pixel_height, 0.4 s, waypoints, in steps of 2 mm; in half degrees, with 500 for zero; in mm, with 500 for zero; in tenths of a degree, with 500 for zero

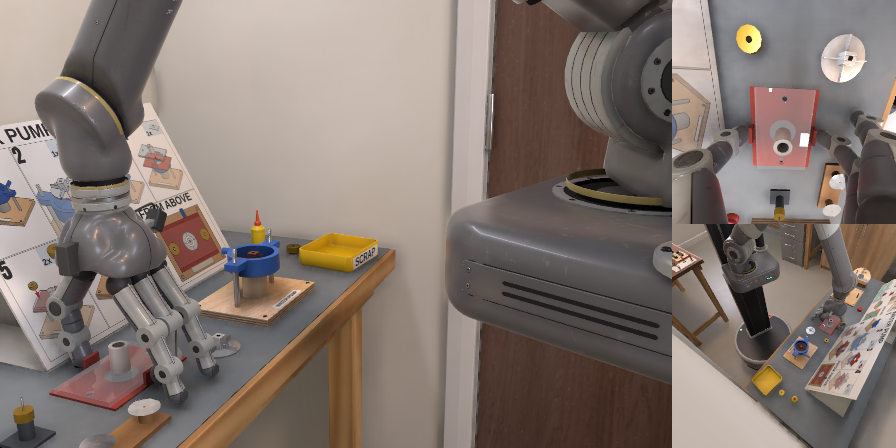R -248 349 693, 1 100 0, 92 -1 -39, 87, tips 0 -58 175, 30 95 176, 0 52 178, -30 96 176. Base. Camera 1192, 0 27 96, 100 1 0

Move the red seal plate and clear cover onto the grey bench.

R120349426500500500503t500499500i500500500m500501500r500500500 B500500500
